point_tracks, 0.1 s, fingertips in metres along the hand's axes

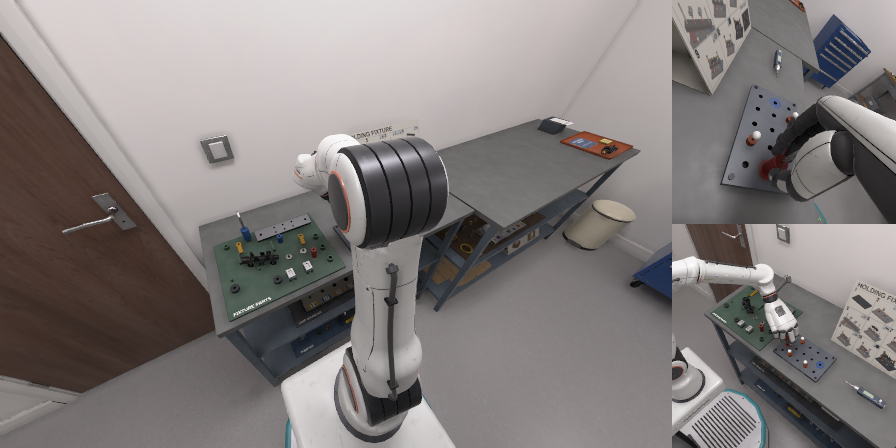R 55 4 831, 0 71 71, 98 -15 15, 19, tips 21 44 176, 34 84 179, 9 85 178, -14 60 79, -31 60 72. Base. Head -28 45. Camera 657, 0 -71 -70
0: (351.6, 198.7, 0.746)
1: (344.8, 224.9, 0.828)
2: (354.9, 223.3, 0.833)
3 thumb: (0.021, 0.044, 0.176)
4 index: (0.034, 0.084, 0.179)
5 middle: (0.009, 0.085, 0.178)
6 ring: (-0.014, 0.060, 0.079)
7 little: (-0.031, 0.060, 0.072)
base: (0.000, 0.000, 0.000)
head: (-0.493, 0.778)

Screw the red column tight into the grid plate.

0: (351.7, 198.2, 0.747)
1: (346.8, 223.5, 0.832)
2: (353.1, 224.5, 0.829)
3 thumb: (0.024, 0.059, 0.172)
4 index: (0.032, 0.076, 0.176)
5 middle: (0.008, 0.079, 0.176)
6 ring: (-0.014, 0.061, 0.079)
head: (-0.492, 0.778)
